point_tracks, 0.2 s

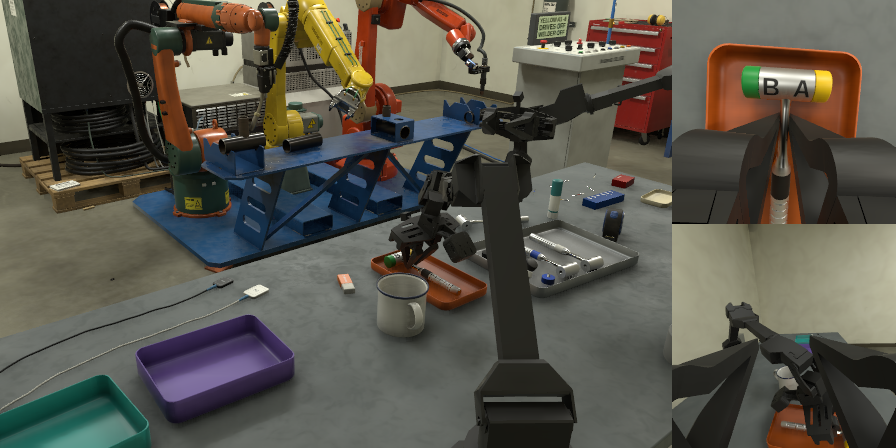R 304 -185 1182, -65 19 -74, -76 -23 61, 46. L 151 82 1261, -20 77 61, 80 -22 55, 7. Camera 582, 1 -92 -39
0: (522.3, 120.9, 1.271)
1: (511.8, 127.4, 1.162)
2: (479.6, 122.7, 1.202)
10: (427.5, 217.4, 1.188)
11: (415.0, 261.7, 1.268)
12: (405.0, 265.2, 1.253)

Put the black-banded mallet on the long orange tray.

0: (522.5, 120.9, 1.271)
1: (511.9, 127.4, 1.162)
2: (479.7, 122.7, 1.202)
10: (427.7, 218.0, 1.187)
11: (413.7, 262.2, 1.266)
12: (406.4, 264.8, 1.255)
